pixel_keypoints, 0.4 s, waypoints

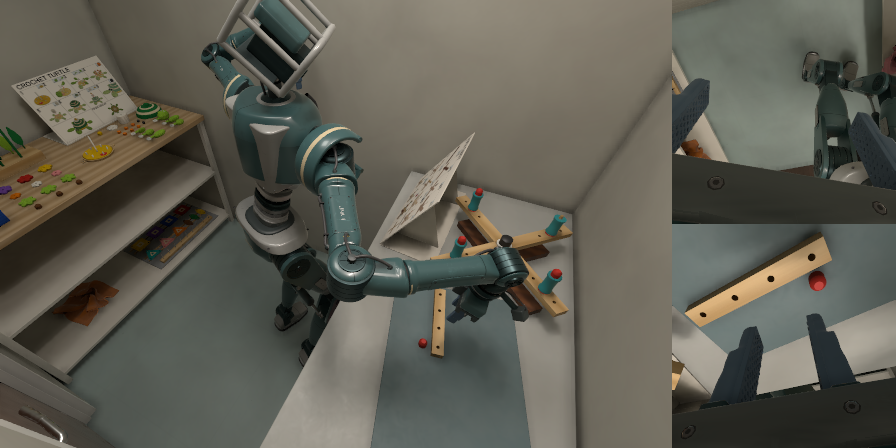R 287 208 791, -19 60 77, -50 62 -60, 36. L -175 -552 1267, 1 70 72, 60 57 -56, 110. Base. Camera 865, 0 -70 -71

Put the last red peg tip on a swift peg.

R612631566589647554588677552 L450235500 B500500500
